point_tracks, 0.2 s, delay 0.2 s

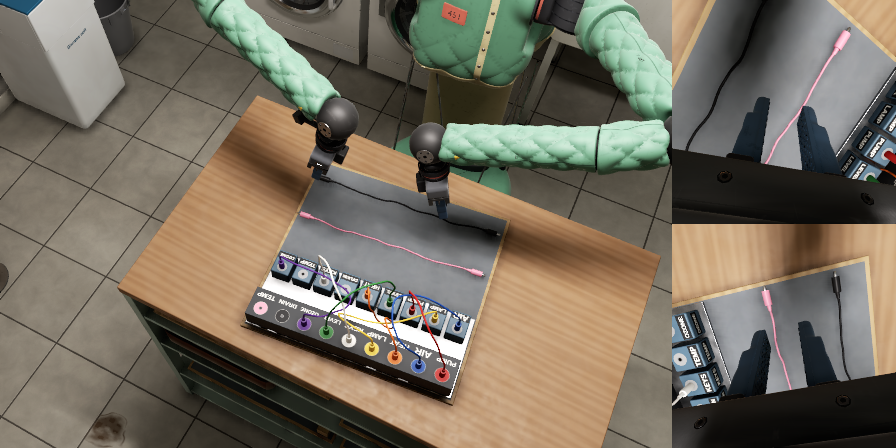R -38 -129 1636, -20 43 88, 37 -80 47, 27. L 250 -37 1638, 24 65 72, -5 75 -66, 27. Base. Camera 1541, -1 -50 -86
0: (328.5, 140.6, 1.530)
1: (314.8, 175.5, 1.625)
2: (322.5, 160.1, 1.647)
10: (434.5, 171.4, 1.552)
11: (441.9, 214.8, 1.623)
12: (440.9, 200.0, 1.654)
base: (0.000, 0.000, 0.000)

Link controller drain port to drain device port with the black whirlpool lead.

0: (349.7, 139.6, 1.595)
1: (324.8, 167.3, 1.687)
2: (332.1, 152.5, 1.709)
10: (451.3, 175.0, 1.579)
11: (466.5, 215.9, 1.645)
12: (469.3, 200.4, 1.671)
